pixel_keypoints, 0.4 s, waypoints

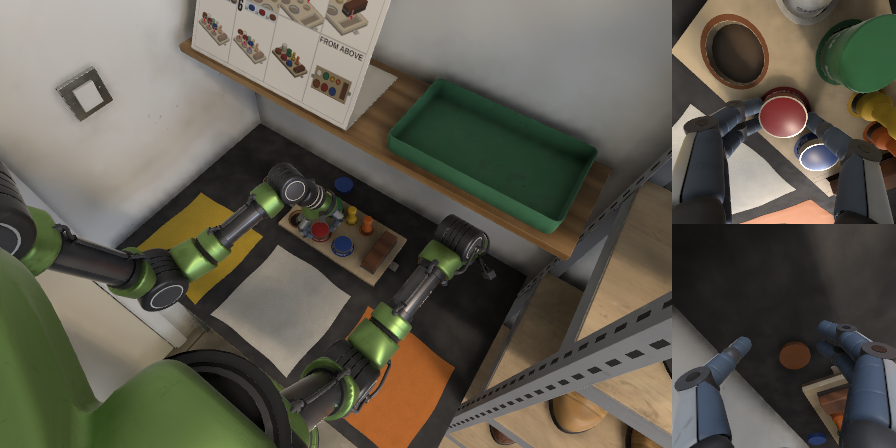R 299 113 1016, -1 53 85, -85 45 -29, 73, tips 0 -46 145, 12 45 146, -12 44 146. L -43 15 1113, -1 53 85, 98 -16 11, 44, tips 0 31 145, 12 -30 146, -12 -30 146. Base. Camera 991, 1 -52 -85

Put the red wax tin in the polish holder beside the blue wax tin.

R632532501633552502602580500t500500500i500500500m500500500 L483470500497504500471509500t500503500i500497500m500497500 B500500500
